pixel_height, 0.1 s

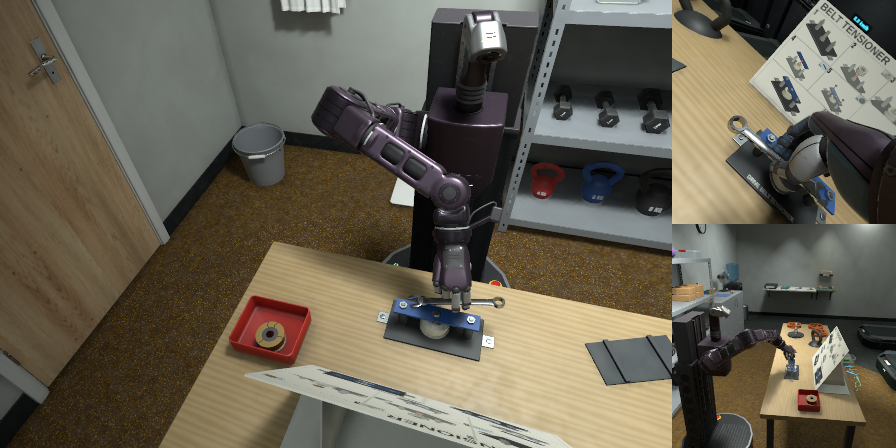R 176 693 473, 10 99 -6, -15 -4 -99, 8, tips 13 29 104, 21 50 106, 4 50 105, -9 36 47, -18 35 42. Base. Camera 771, -5 71 70, 100 8 0

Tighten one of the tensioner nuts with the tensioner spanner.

R459299078500500500492t501519492i498490496m500491495r500500500l500500500 B500500500
